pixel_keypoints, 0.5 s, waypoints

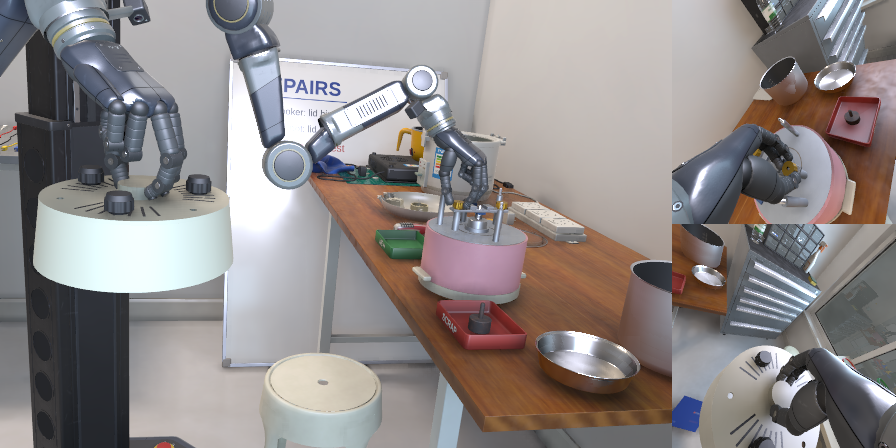R -202 -45 645, -9 96 28, 89 20 -41, 32, tips 15 24 124, 24 69 125, 6 71 125, -10 43 56, -22 42 51. L 240 -48 1228, -9 96 28, -91 -19 37, 16, tips 23 -32 124, 24 -65 126, 5 -60 124, -10 -43 56, -22 -42 51. Base. Camera 460, 9 -96 -28

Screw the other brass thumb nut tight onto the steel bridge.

R303255499291429494317438504t502527491i498487496m500487496r500500500l501499501 L630368498611455499632461497t499501499i500498500m500498500r500500500l500500500 B500500500
